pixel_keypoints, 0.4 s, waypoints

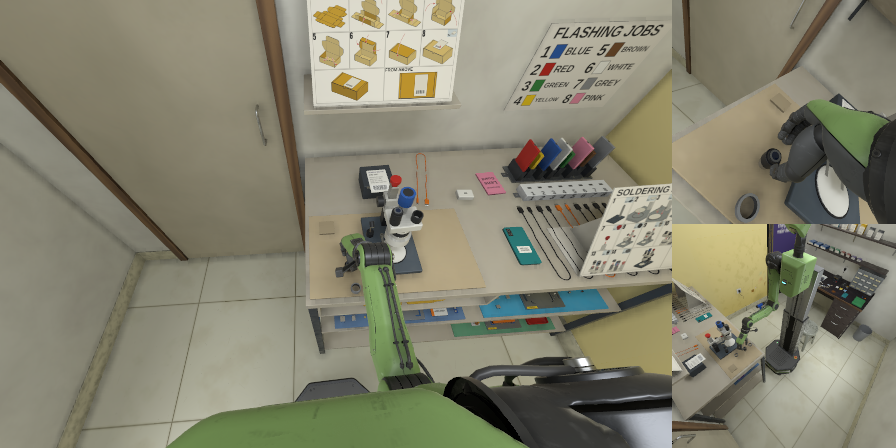R 43 111 831, 0 58 82, -28 -78 56, 41, tips 15 19 124, 24 74 125, 6 74 125, -10 40 66. Base. Camera 822, 0 -58 -82

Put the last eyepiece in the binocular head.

R514530531515570532510549524t500500500m500500500r500500499 B500500500
